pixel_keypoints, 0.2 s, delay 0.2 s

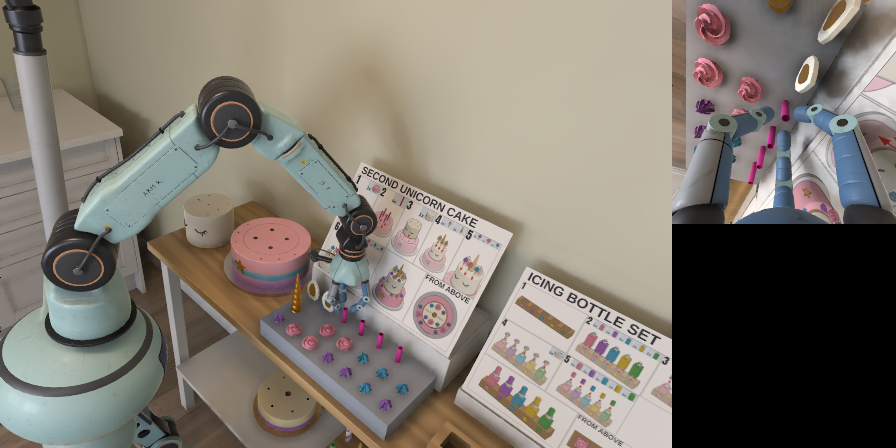R 22 193 1151, -9 84 54, 76 -30 58, 27, tips 0 -21 147, 19 11 147, -19 11 147. Base. Camera 845, 8 -84 -54

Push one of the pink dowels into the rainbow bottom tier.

R513568511502630513514621509t500503500i497499500m503499500 B500500500
